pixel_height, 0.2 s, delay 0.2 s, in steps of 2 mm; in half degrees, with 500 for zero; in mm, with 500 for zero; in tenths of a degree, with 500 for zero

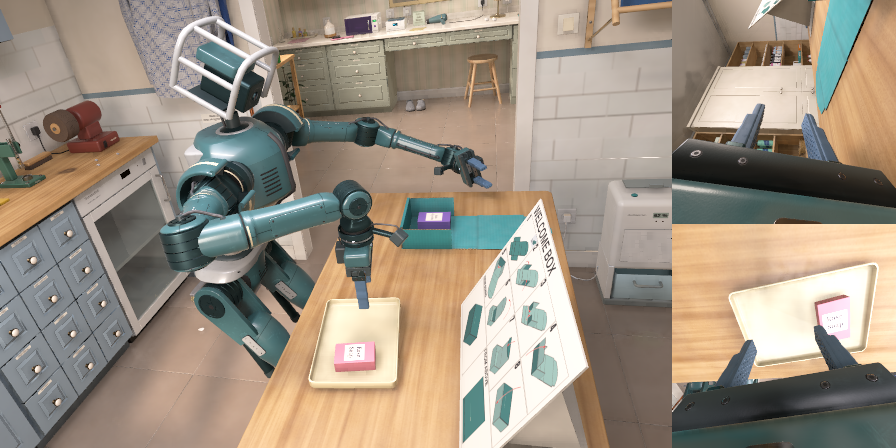R -32 615 813, 0 100 0, -10 0 -99, 76. L 344 641 1319, 27 -7 -96, 26 97 0, 50. Base. Camera 1607, -7 49 87, 99 15 0

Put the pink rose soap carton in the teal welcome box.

R350326485499496501500 L484175483
